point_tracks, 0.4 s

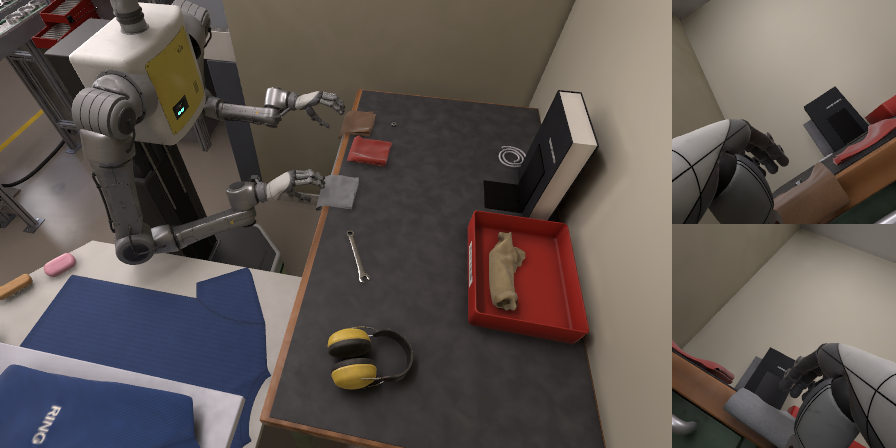R -71 -113 1240, 86 23 44, 50 -54 -68, 77, tips 11 4 133, 25 97 135, 6 97 135, -11 98 131. L -11 -393 1437, 78 55 31, -57 41 71, 77, tips 11 -5 134, 25 -97 136, 7 -97 135, -12 -98 131. Base. Camera 1820, -1 -62 -78
0: (278.0, 177.1, 1.187)
1: (306.1, 196.6, 1.273)
2: (319.9, 178.5, 1.207)
3: (0.011, 0.004, 0.133)
4: (0.025, 0.097, 0.135)
5: (0.006, 0.097, 0.135)
6: (-0.011, 0.098, 0.131)
10: (306.2, 96.3, 1.400)
11: (324.9, 125.0, 1.471)
12: (339.6, 109.2, 1.402)
13: (0.011, -0.005, 0.134)
14: (0.025, -0.097, 0.136)
15: (0.007, -0.097, 0.135)
16: (-0.012, -0.098, 0.131)
base: (0.000, 0.000, 0.000)

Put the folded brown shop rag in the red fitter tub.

5: (0.006, 0.098, 0.135)
6: (-0.011, 0.099, 0.131)
10: (305.9, 102.6, 1.424)
11: (326.9, 129.4, 1.488)
12: (339.5, 112.3, 1.416)
14: (0.025, -0.097, 0.135)
15: (0.006, -0.097, 0.135)
